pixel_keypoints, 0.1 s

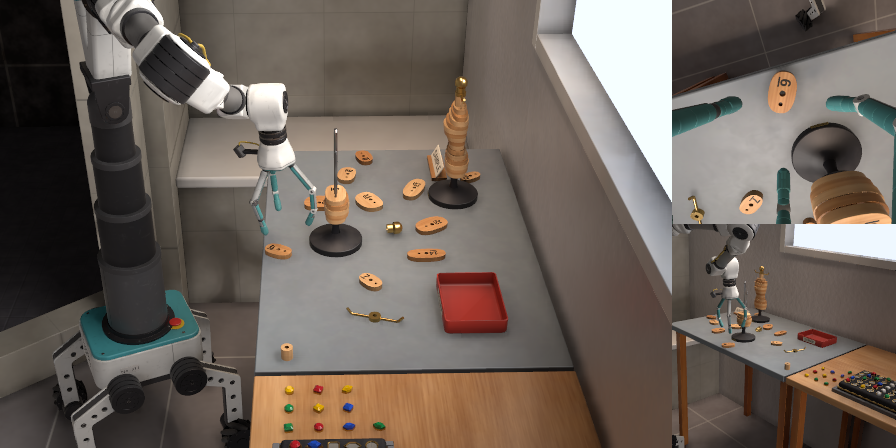R -117 -11 2209, 8 84 54, 70 -44 57, 99, tips 0 -56 199, 49 28 199, -49 27 199. Base. Camera 1285, 0 -84 -54

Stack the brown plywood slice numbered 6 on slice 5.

R436444501425531498452494504t500500500i500500499m500500500
